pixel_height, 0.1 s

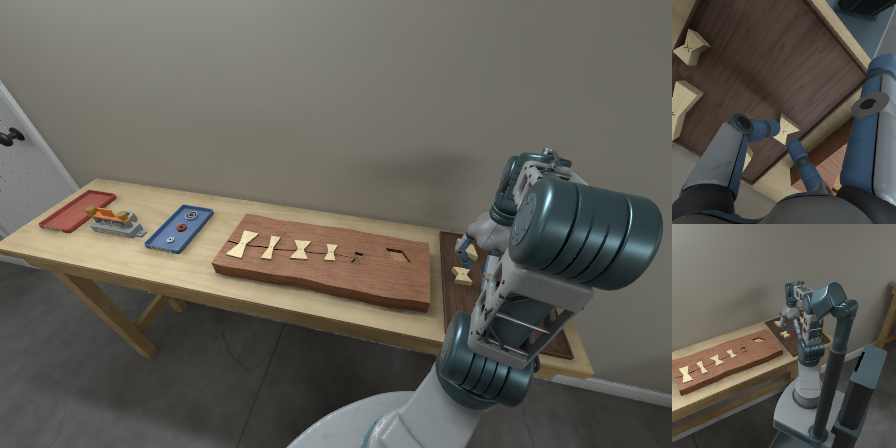R 355 559 459, -1 100 1, -96 -1 28, 21, tips 0 -20 158, 124 0 138, 0 20 158, -124 0 138. Base. Camera 648, 0 67 74, 100 0 0

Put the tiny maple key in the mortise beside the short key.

R501268089500502499501t500500500i500500500m500500500r500500500 B500500500
